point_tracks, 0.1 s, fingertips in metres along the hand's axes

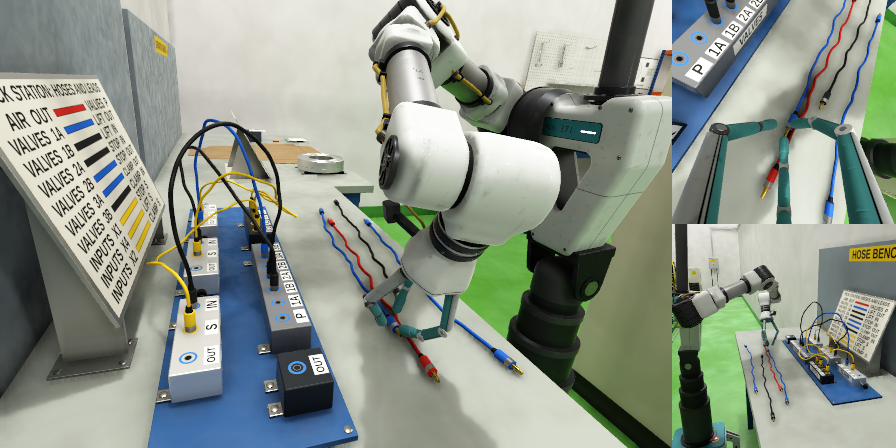R 88 141 548, -19 61 77, 96 -4 27, 24, tips 0 -18 200, 16 9 200, -16 9 199. Base. Camera 354, 6 -94 -35
0: (424.3, 277.6, 0.456)
1: (380.6, 319.2, 0.542)
2: (407.5, 315.9, 0.554)
3 thumb: (0.000, -0.018, 0.200)
4 index: (0.016, 0.009, 0.200)
5 middle: (-0.016, 0.009, 0.199)
base: (0.000, 0.000, 0.000)

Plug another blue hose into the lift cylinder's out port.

0: (429.6, 298.2, 0.447)
1: (381.3, 328.2, 0.540)
2: (408.5, 324.9, 0.552)
3 thumb: (0.000, -0.019, 0.200)
5 middle: (-0.015, 0.009, 0.200)
